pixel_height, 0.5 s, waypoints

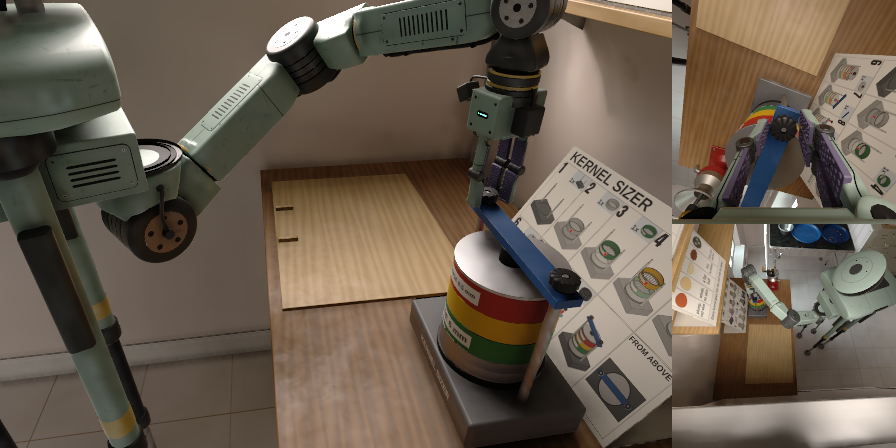R 227 311 586, 0 100 0, 87 0 49, 39. Base. Camera 593, 1 54 84, 100 -1 0

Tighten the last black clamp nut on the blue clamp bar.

R488189281500517500461 B500500500
